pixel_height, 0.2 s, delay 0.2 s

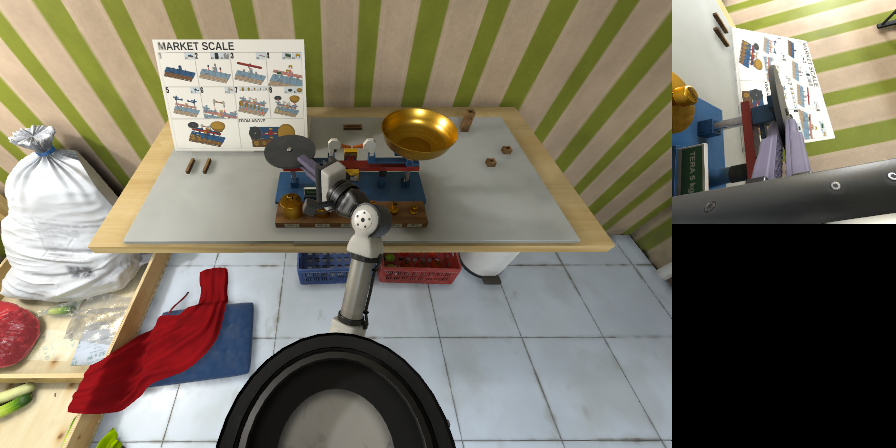R -74 436 520, -65 -1 76, 1 -100 -1, 6. Base. Head 0 52. Camera 585, 0 79 61, 100 0 0

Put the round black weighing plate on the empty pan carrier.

R303162150500500500512 B500500500 E500500
